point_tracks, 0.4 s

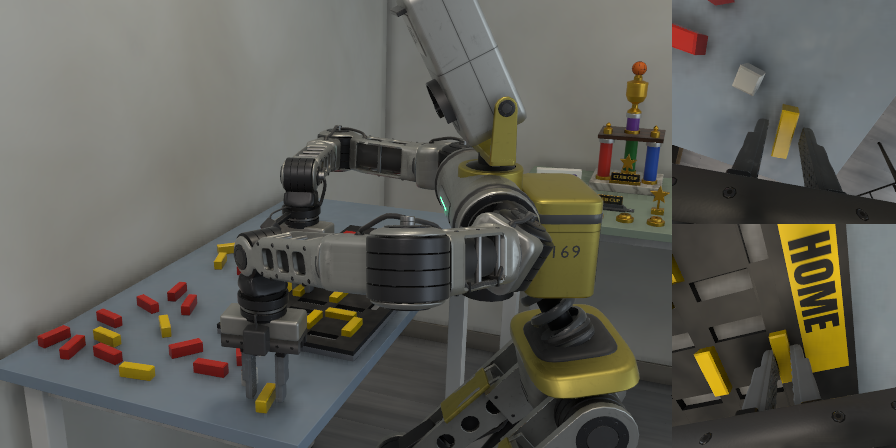R -62 112 1446, 1 95 31, -91 -12 39, 15. L -99 236 1106, 0 95 31, 98 7 -21, 33. Base. Camera 592, 0 -95 -31
0: (300.6, 221.5, 1.409)
1: (310.3, 284.5, 1.439)
2: (293.4, 281.7, 1.453)
10: (262.7, 311.7, 1.068)
11: (283.0, 391.1, 1.100)
12: (247.4, 386.8, 1.111)
base: (0.000, 0.000, 0.000)

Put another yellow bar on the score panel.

0: (300.5, 220.5, 1.409)
1: (314.6, 284.3, 1.435)
2: (289.2, 280.0, 1.456)
10: (262.7, 311.1, 1.068)
11: (271.9, 389.2, 1.103)
12: (258.4, 387.6, 1.107)
